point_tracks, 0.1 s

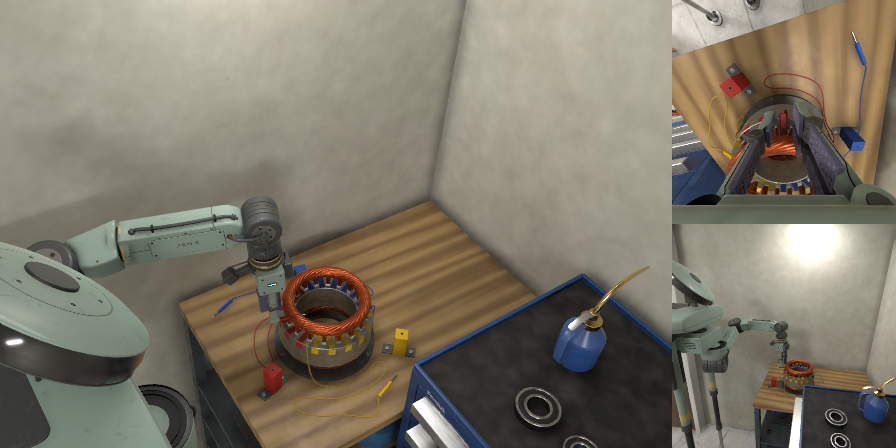R -130 172 1368, 1 72 69, -30 -65 69, 22. Base. Camera 1989, 5 -74 -67
0: (266.1, 267.9, 1.285)
1: (273.5, 315.9, 1.353)
2: (268.6, 300.5, 1.382)
base: (0.000, 0.000, 0.000)

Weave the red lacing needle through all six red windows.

0: (266.0, 272.2, 1.294)
1: (273.7, 319.8, 1.362)
2: (268.8, 304.5, 1.391)
